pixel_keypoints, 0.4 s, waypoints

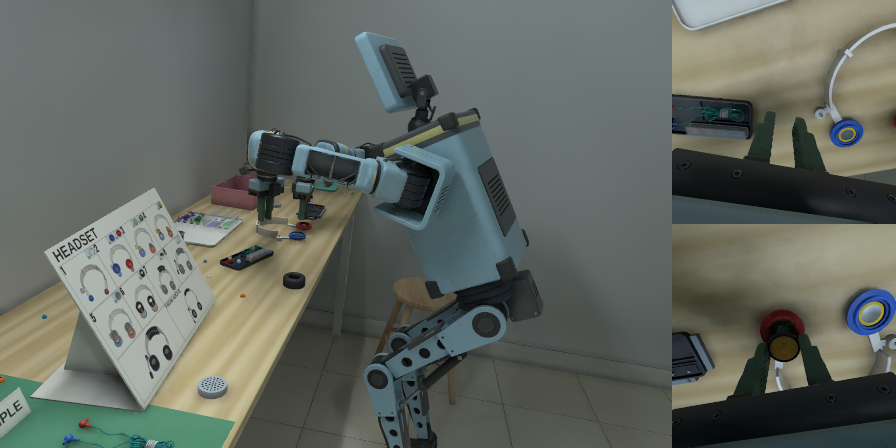R -116 -32 1833, -11 95 29, -11 28 -95, 35. L -222 -24 1638, -10 95 30, 60 -18 78, 22. Base. Camera 586, 10 -95 -30

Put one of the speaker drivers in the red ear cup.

R471443503469490501467495506 L431432500 B500500500
